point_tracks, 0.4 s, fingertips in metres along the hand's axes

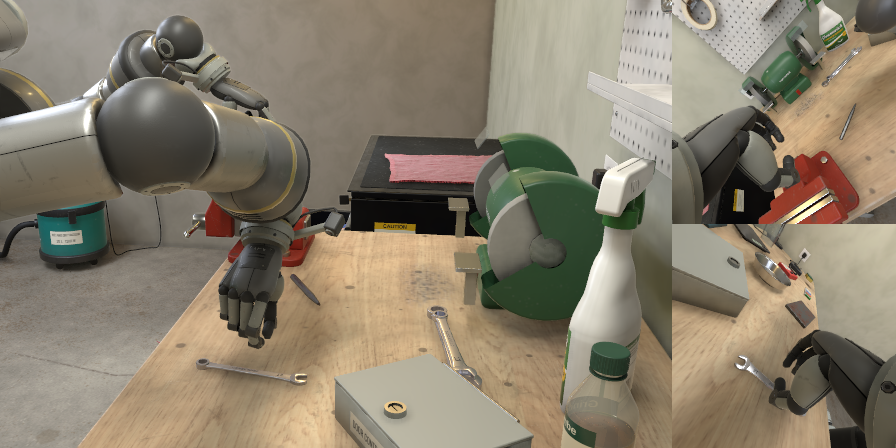R -87 140 807, -3 98 21, -22 20 -96, 8, tips 14 24 91, 15 55 92, 5 36 63, -8 34 56, -18 33 50. L -136 -124 1110, 9 95 29, -99 5 15, 12, tips 14 -22 90, 14 -57 92, 5 -36 62, -8 -34 56, -17 -33 50. Camera 419, 1 -95 -30
0: (261.5, 243.1, 0.782)
1: (264.8, 338.5, 0.820)
2: (257.1, 347.2, 0.793)
3 thumb: (0.014, 0.024, 0.091)
4 index: (0.015, 0.055, 0.092)
5 middle: (0.005, 0.036, 0.063)
6 ring: (-0.008, 0.034, 0.056)
7 little: (-0.018, 0.033, 0.050)
10: (240.8, 70.3, 1.075)
11: (241.1, 146.6, 1.113)
12: (260.3, 145.3, 1.108)
13 thumb: (0.014, -0.022, 0.090)
14 index: (0.014, -0.057, 0.092)
15 middle: (0.005, -0.036, 0.062)
16 ring: (-0.008, -0.034, 0.056)
17 little: (-0.017, -0.033, 0.050)

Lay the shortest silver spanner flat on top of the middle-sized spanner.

0: (249.5, 253.8, 0.782)
1: (253.3, 348.6, 0.820)
2: (244.4, 357.6, 0.793)
5 middle: (0.006, 0.036, 0.062)
6 ring: (-0.008, 0.034, 0.055)
7 little: (-0.018, 0.032, 0.050)
10: (240.8, 70.5, 1.075)
11: (241.0, 146.8, 1.113)
12: (260.3, 145.5, 1.108)
14 index: (0.015, -0.057, 0.091)
17 little: (-0.018, -0.033, 0.049)
